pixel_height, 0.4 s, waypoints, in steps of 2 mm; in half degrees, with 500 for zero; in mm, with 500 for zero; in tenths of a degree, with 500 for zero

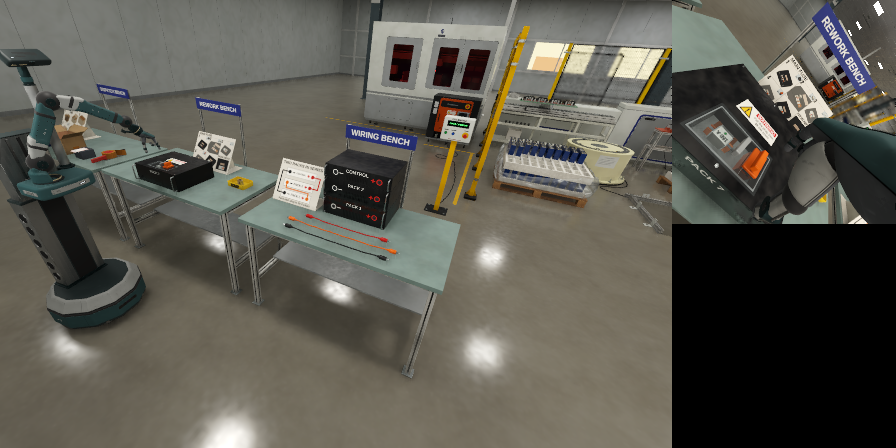R -1248 718 2025, 15 99 -8, 46 0 89, 55, tips 15 -1 124, 15 94 125, 6 43 74. Base. Camera 1804, 3 53 85, 100 -6 0

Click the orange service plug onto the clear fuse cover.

done
